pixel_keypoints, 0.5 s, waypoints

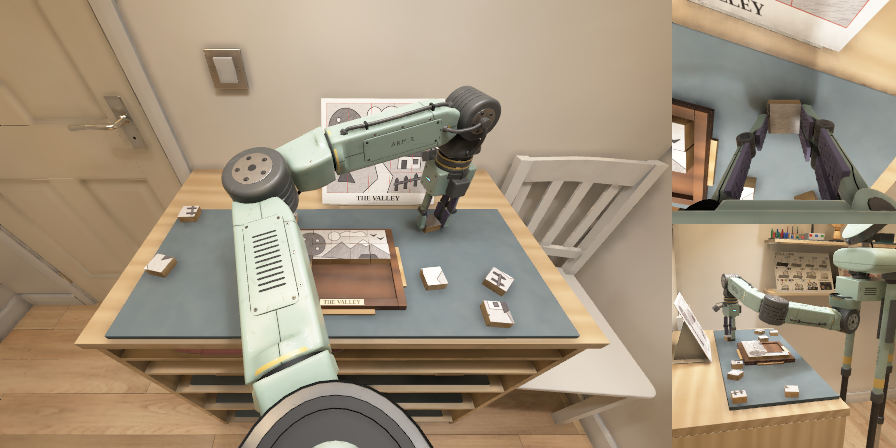R 223 -12 614, 0 71 71, 96 -20 20, 39. Base. Head 0 45. Camera 467, 0 -71 -70

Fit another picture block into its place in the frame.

R597410406572485421593479416 B500500500 E500500
